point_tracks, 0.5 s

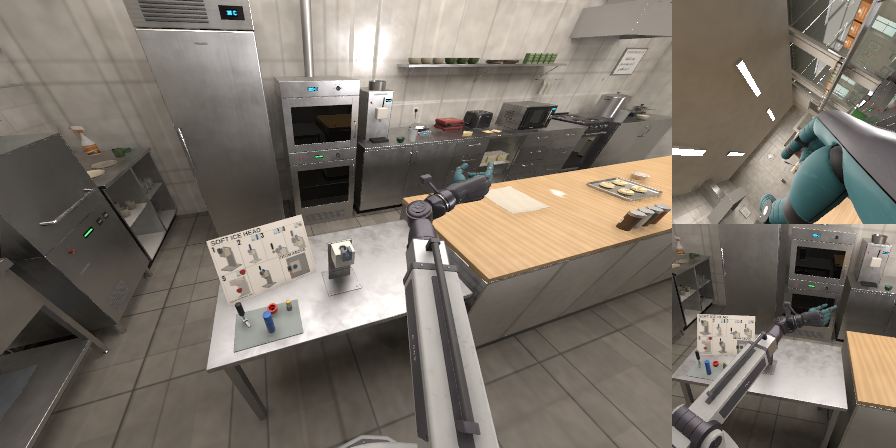R 407 -166 644, 48 -71 51, 79 9 -61, 26, tips 15 16 122, 15 79 123, 6 36 87, -8 32 78, -19 32 71. Base. Camera 876, 0 -80 -59
0: (469.4, 192.2, 0.583)
1: (467.2, 165.9, 0.658)
2: (486.0, 164.7, 0.630)
3: (0.015, 0.016, 0.122)
4: (0.015, 0.079, 0.123)
5: (0.006, 0.036, 0.087)
6: (-0.008, 0.032, 0.078)
7: (-0.019, 0.032, 0.071)
base: (0.000, 0.000, 0.000)

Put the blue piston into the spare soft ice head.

0: (443.8, 206.3, 0.640)
1: (431.6, 185.1, 0.735)
2: (446.2, 179.8, 0.712)
3: (0.015, 0.017, 0.122)
4: (0.015, 0.073, 0.123)
5: (0.006, 0.036, 0.086)
6: (-0.008, 0.031, 0.078)
7: (-0.018, 0.033, 0.071)
